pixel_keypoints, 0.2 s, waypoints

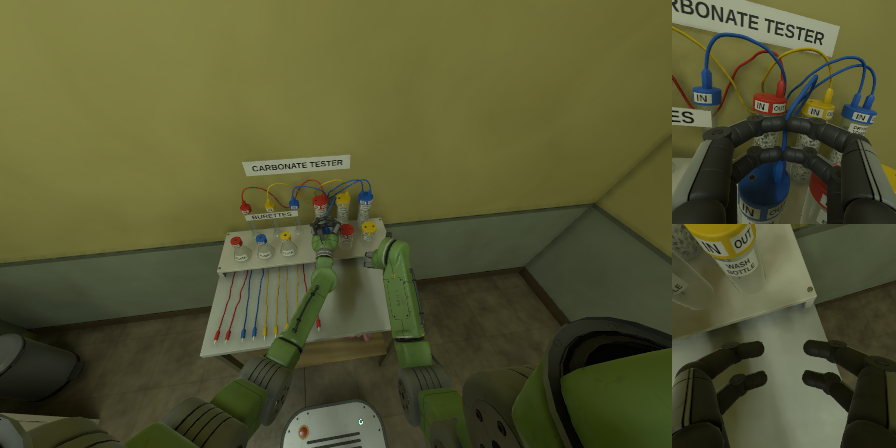R 174 147 851, 7 26 96, 99 10 -10, 38, tips 18 -27 131, 18 27 130, -18 27 130, -18 -27 131. L -38 -15 861, 0 -75 66, 99 -9 -10, 0, tips 18 9 132, 18 -6 132, -18 -9 131, -18 6 131. Base. Camera 827, 0 -69 -73

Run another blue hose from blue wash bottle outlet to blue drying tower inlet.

R549551500535555501553558499i500501500m500500500r500500500 L488533489493494491485496492t500512499i500489496m500490498r500513498 B500500500
